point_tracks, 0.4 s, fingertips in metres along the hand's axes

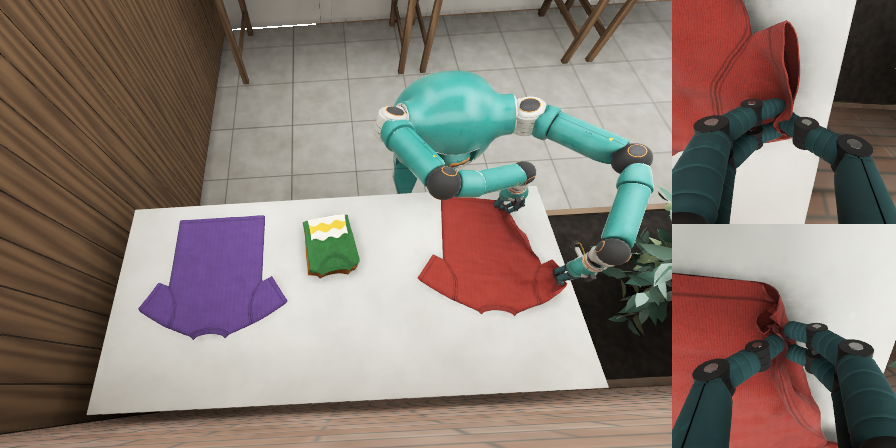R 637 -60 1257, 23 43 88, 97 -14 -19, 0, tips 0 -8 143, 12 8 146, -12 8 146. L 748 180 1111, 3 45 89, 100 -5 -1, 0, tips 0 3 141, 12 -7 144, -12 -7 144. Base. Camera 1963, -4 -43 -90
0: (513.4, 190.5, 1.152)
1: (503.0, 207.4, 1.259)
2: (508.7, 206.6, 1.255)
3 thumb: (0.000, -0.008, 0.143)
4 index: (0.012, 0.008, 0.146)
5 middle: (-0.012, 0.008, 0.146)
10: (585.1, 265.3, 1.004)
11: (565.1, 277.5, 1.111)
12: (559.0, 277.8, 1.111)
13 thumb: (0.000, 0.003, 0.141)
14 index: (0.012, -0.007, 0.144)
15 middle: (-0.012, -0.007, 0.144)
base: (0.000, 0.000, 0.000)

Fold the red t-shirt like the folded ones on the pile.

0: (506.3, 191.6, 1.154)
1: (501.9, 207.6, 1.258)
2: (507.7, 206.5, 1.251)
3 thumb: (0.000, -0.001, 0.140)
4 index: (0.012, 0.001, 0.142)
5 middle: (-0.012, 0.001, 0.142)
10: (585.1, 265.4, 1.004)
11: (565.1, 277.5, 1.111)
12: (559.0, 277.8, 1.111)
13 thumb: (0.000, -0.018, 0.127)
14 index: (0.012, 0.012, 0.134)
15 middle: (-0.012, 0.012, 0.134)
